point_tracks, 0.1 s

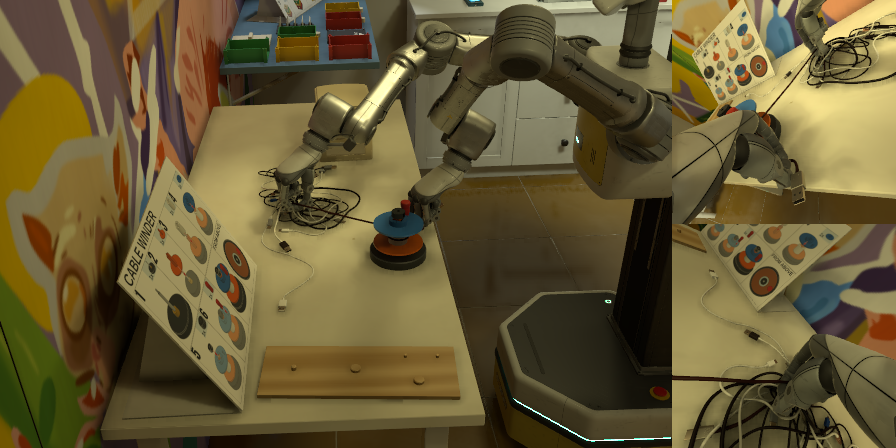R -88 -35 1668, 3 86 50, -86 28 -42, 0, tips 19 47 122, 20 56 124, 7 48 69, -11 46 61. L 199 3 1611, 3 86 51, 86 -28 42, 0, tips 19 -48 123, 19 -61 124, 7 -48 69, -11 -46 61. Base. Camera 838, -3 -86 -50
0: (293.6, 160.7, 1.608)
1: (300.7, 206.7, 1.672)
2: (293.0, 209.0, 1.664)
3: (0.019, 0.047, 0.122)
4: (0.020, 0.056, 0.124)
5: (0.007, 0.048, 0.069)
6: (-0.011, 0.046, 0.061)
10: (426.4, 176.0, 1.550)
11: (428.1, 222.9, 1.615)
12: (420.8, 225.4, 1.606)
13: (0.019, -0.048, 0.123)
14: (0.019, -0.061, 0.124)
15: (0.007, -0.048, 0.069)
16: (-0.011, -0.046, 0.061)
base: (0.000, 0.000, 0.000)

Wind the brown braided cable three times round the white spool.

0: (298.4, 164.1, 1.604)
1: (309.0, 208.9, 1.672)
2: (293.8, 213.6, 1.656)
3: (0.015, 0.024, 0.122)
4: (0.017, 0.079, 0.123)
5: (0.007, 0.047, 0.077)
6: (-0.011, 0.045, 0.070)
10: (426.3, 175.8, 1.550)
11: (429.0, 222.3, 1.617)
12: (419.7, 225.5, 1.606)
13: (0.017, -0.032, 0.122)
14: (0.018, -0.069, 0.123)
15: (0.007, -0.048, 0.078)
16: (-0.011, -0.043, 0.069)
